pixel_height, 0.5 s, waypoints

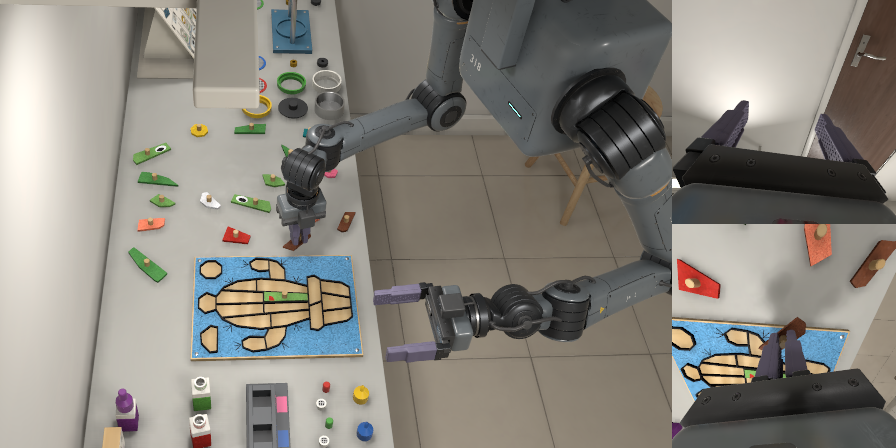R 33 1397 1169, 0 100 0, 94 0 33, 11. L 168 1072 727, -99 3 -16, 16 0 -99, 94. Base. Camera 1470, 6 75 65, 100 -8 0

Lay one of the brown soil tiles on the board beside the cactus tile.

R311264072500430500489 L387324399
